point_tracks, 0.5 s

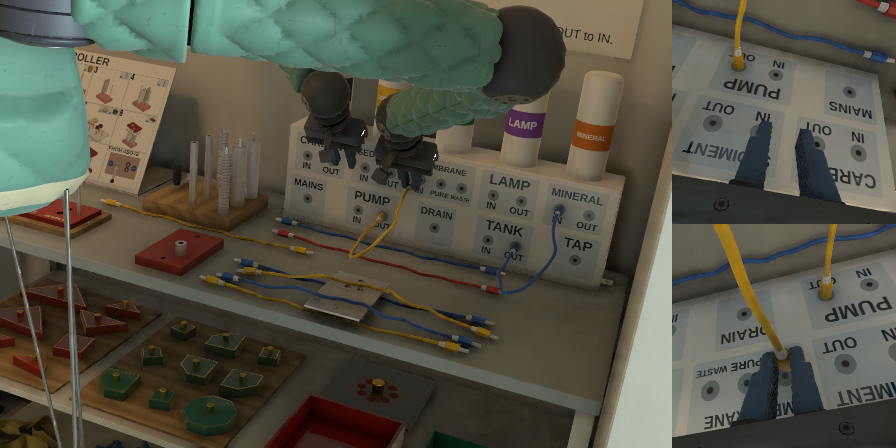R 148 -82 1709, 17 52 84, -92 -22 32, 12. L 16 -127 1726, 17 51 84, -92 -22 32, 23. Base. Camera 1535, 9 -93 -37
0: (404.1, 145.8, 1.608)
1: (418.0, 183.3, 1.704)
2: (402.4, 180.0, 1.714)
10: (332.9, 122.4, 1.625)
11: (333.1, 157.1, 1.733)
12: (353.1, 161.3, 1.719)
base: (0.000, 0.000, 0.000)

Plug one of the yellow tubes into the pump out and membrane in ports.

0: (409.0, 143.4, 1.615)
1: (419.5, 180.3, 1.712)
2: (409.9, 178.2, 1.719)
10: (332.9, 122.3, 1.625)
11: (333.2, 157.1, 1.733)
12: (353.1, 161.3, 1.719)
